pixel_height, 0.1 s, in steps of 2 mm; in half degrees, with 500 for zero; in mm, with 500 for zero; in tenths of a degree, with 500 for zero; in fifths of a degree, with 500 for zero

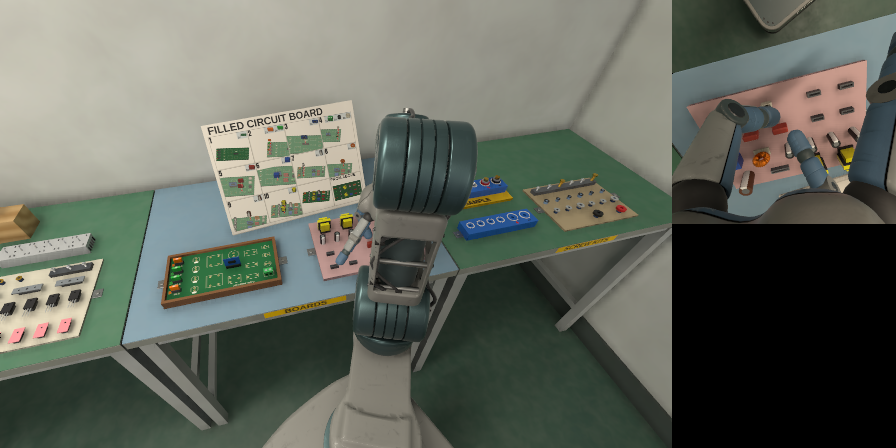R 95 585 530, -7 100 -3, -71 -3 70, 19, tips 0 -19 158, 124 0 139, 0 19 157, -124 0 138. Base. Head -37 45. Camera 1436, 0 71 70, 100 0 0

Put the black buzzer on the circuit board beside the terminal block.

R396234423501488497501t500500500i500500499m500500500r500500500 B500500500 E501500
